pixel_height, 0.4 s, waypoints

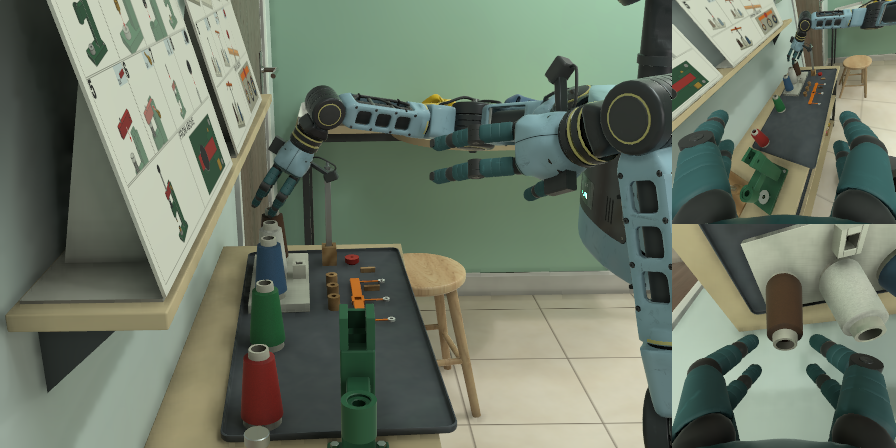R -141 471 1507, -52 85 7, -16 -1 -99, 52, tips 19 -34 131, 19 34 131, -19 34 131, -19 -34 131. L 168 238 866, -50 42 75, 86 29 41, 112, tips 19 66 131, 19 -66 131, -19 -66 131, -19 66 131. Base. Camera 621, -1 33 94, 100 2 0

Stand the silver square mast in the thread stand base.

R325164214500476478501t500500500i500500500r500500500 L488168383500500500500t500500500r500500500 B500500500
